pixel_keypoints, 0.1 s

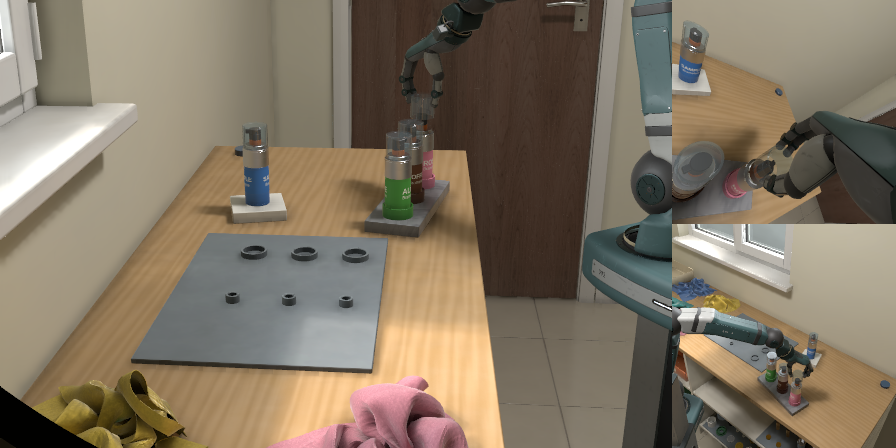R 166 -241 1794, 1 94 35, -65 -26 71, 39, tips 15 19 124, 24 73 125, 6 73 125. Base. Camera 1411, -1 -94 -35

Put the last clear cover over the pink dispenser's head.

R587221501593318504577312498t501514498i499493499m500494498 B500500500
